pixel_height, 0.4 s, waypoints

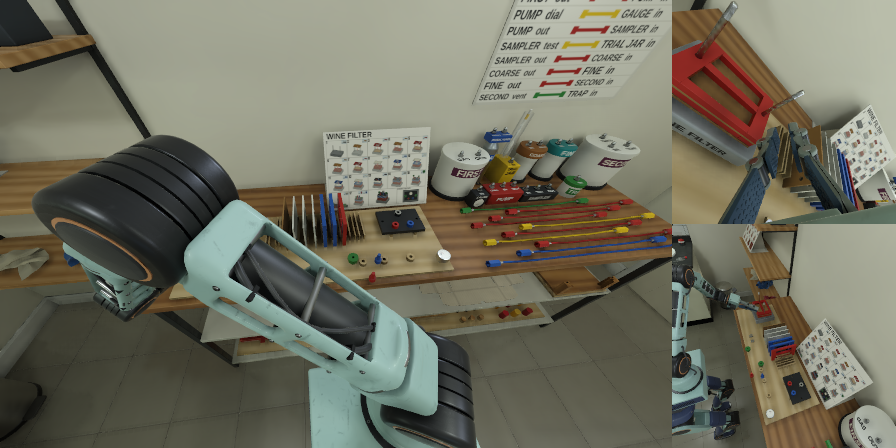R -325 491 435, 16 40 90, 37 -87 32, 17. Base. Camera 639, 0 73 69, 100 0 0

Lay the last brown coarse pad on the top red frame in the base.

R246218160460536531500 B500500500
